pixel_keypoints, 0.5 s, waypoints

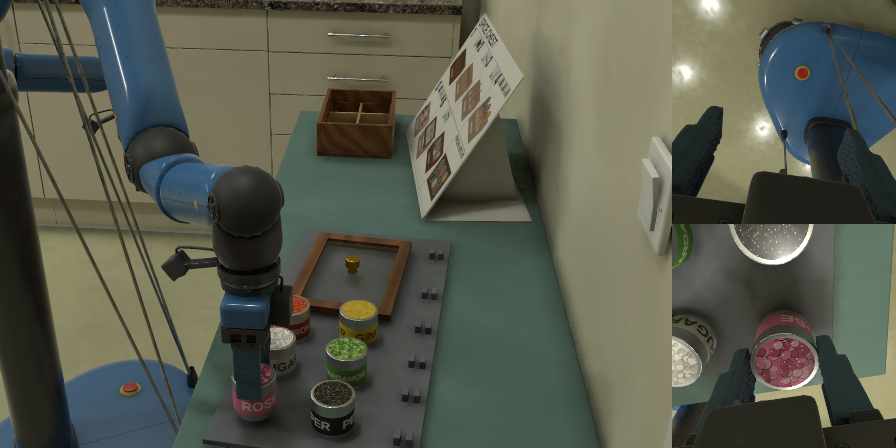R -96 174 1008, -1 89 46, -9 46 -88, 51. L -430 -105 1864, -1 89 46, 40 42 -81, 94. Base. Camera 1542, 1 -89 -46

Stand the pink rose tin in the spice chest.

R414507514431637492421669497 L296350500 B500500500
